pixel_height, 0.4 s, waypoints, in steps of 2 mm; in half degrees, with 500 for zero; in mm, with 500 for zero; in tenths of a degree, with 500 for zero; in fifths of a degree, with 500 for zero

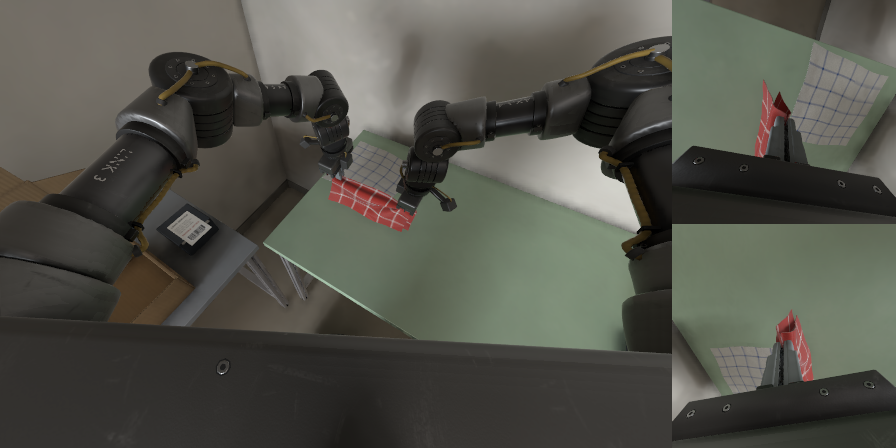R 211 548 402, 13 97 20, -52 24 -82, 3. L 12 547 527, 13 97 21, 52 -24 82, 3. Base. Head 3 58. Camera 1514, 0 85 53, 100 0 0

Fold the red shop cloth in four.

R407218462509500494497 L340186463509500494497 B500500500 E499500
